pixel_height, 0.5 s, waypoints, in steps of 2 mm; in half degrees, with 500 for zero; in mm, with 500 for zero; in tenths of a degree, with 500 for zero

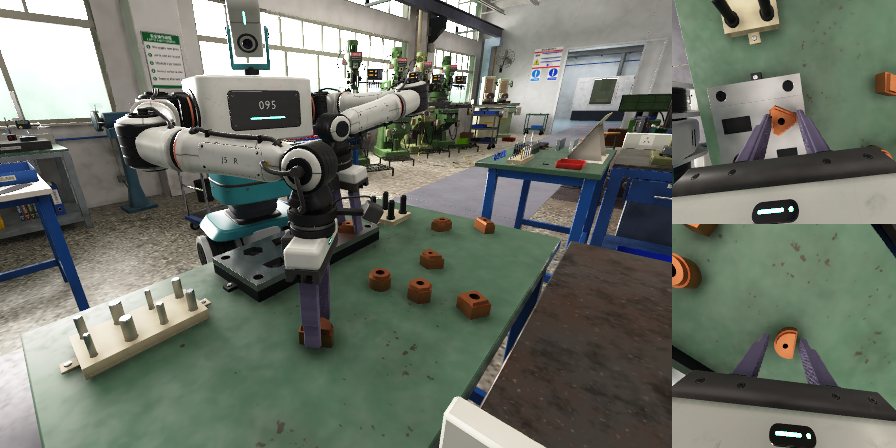R -36 337 417, 0 100 1, -19 1 -98, 57. L 30 306 781, 15 98 16, 73 1 -68, 47. Base. Camera 1184, -1 36 93, 100 2 0

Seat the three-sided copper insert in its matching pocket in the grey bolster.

R317324424 L349224439500500500490
